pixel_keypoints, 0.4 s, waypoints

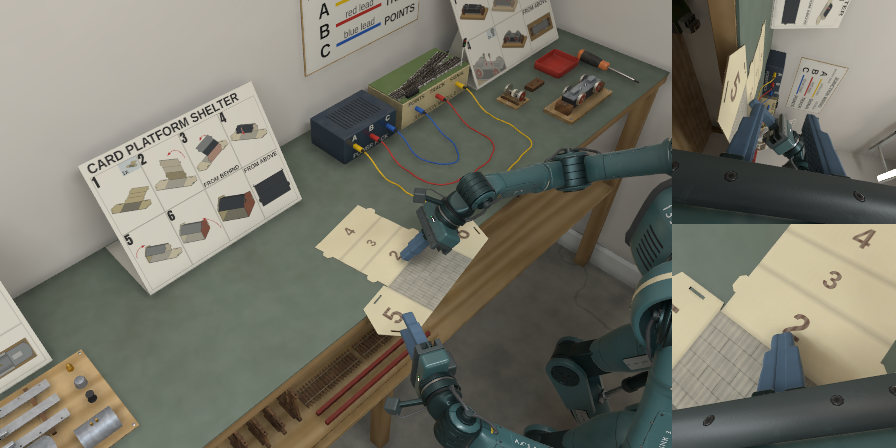R 155 66 1360, -61 64 48, -19 -70 69, 0. L 134 192 1164, -30 -67 68, -1 -71 -71, 40. Base. Camera 1894, -2 -70 -71

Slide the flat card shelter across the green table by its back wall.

R609491499572550499570539499 L603733507575640506573668505
